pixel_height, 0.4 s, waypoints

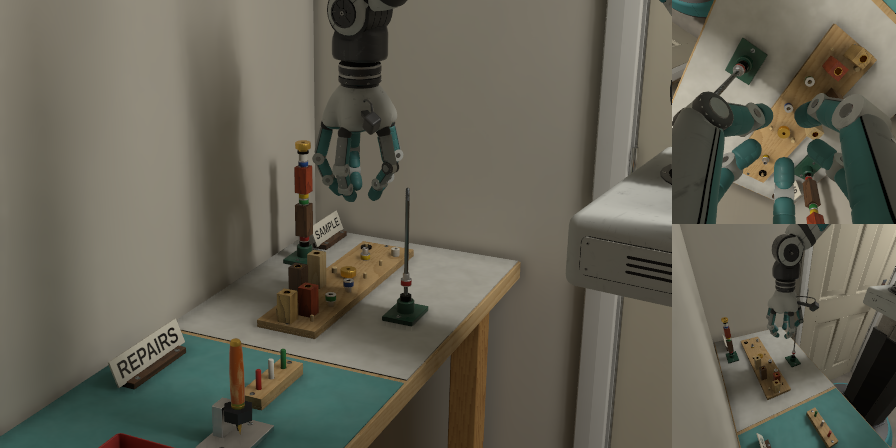R 32 487 1526, 0 100 0, -70 0 72, 40, tips 0 -28 146, 26 -9 146, 17 23 146, -16 23 147, -27 -9 146. Camera 683, 0 34 94, 100 0 0

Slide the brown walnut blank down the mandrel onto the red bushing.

R305218141500499500499t500500500i499500500m499499500r500500500l501500500
